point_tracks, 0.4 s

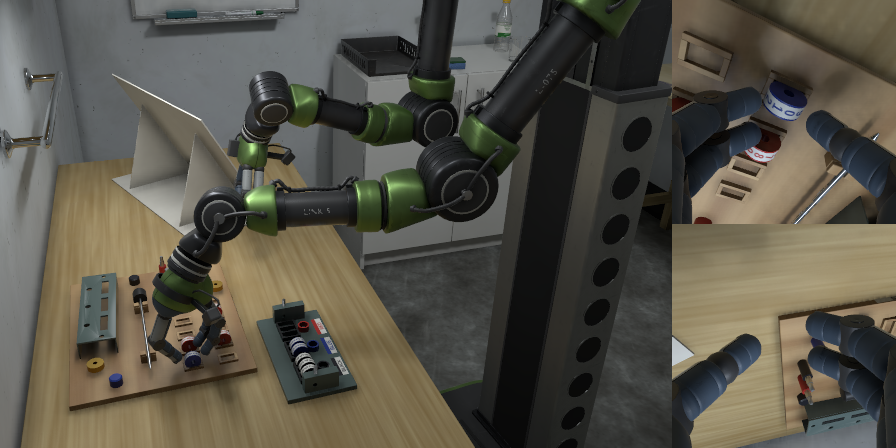R -183 -29 1335, -18 96 20, 36 25 -90, 27, tips 0 -23 146, 12 21 146, -12 22 146. L -229 193 1060, -4 83 55, -79 32 -53, 26, tips 0 22 145, 12 -22 147, -12 -21 146. Base. Camera 710, 1 -88 -47
0: (251.2, 148.1, 1.311)
1: (238.9, 205.6, 1.356)
2: (244.7, 211.1, 1.314)
3: (0.000, -0.023, 0.146)
4: (0.012, 0.021, 0.146)
5: (-0.012, 0.022, 0.146)
10: (181.5, 287.0, 0.994)
11: (174.5, 353.3, 1.048)
12: (201.4, 341.0, 1.073)
13: (0.000, 0.022, 0.145)
14: (0.012, -0.022, 0.147)
15: (-0.012, -0.021, 0.146)
base: (0.000, 0.000, 0.000)

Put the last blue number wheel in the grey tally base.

0: (251.3, 148.1, 1.311)
1: (238.9, 205.5, 1.356)
2: (244.8, 211.1, 1.314)
4: (0.012, 0.021, 0.147)
5: (-0.012, 0.021, 0.147)
10: (182.2, 292.8, 0.998)
11: (176.4, 357.8, 1.054)
12: (200.5, 346.7, 1.076)
13: (0.000, 0.019, 0.145)
14: (0.012, -0.017, 0.147)
15: (-0.012, -0.018, 0.146)
